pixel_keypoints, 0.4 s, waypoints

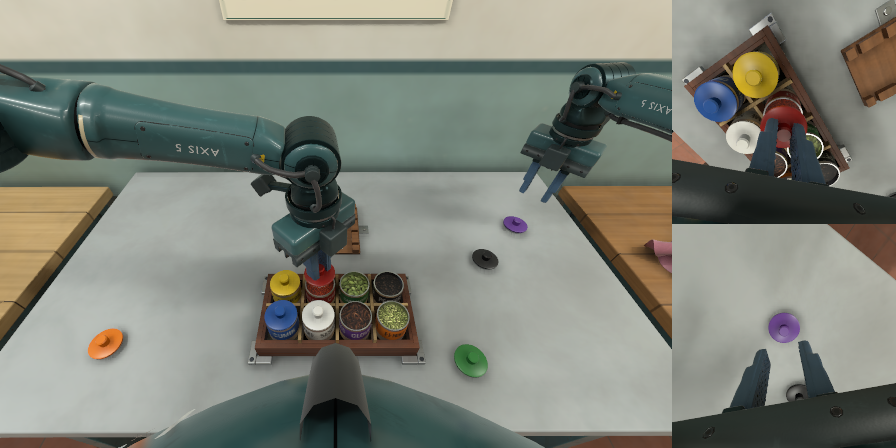R 405 -67 616, 0 69 72, 71 51 -49, 32. L -27 68 481, 0 70 72, 70 -51 49, 15. Base. Head 0 46. Camera 500, 0 -70 -72

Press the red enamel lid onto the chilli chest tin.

R730371500685441500711458500 L479504553487573536478584552 B500500500 E503497
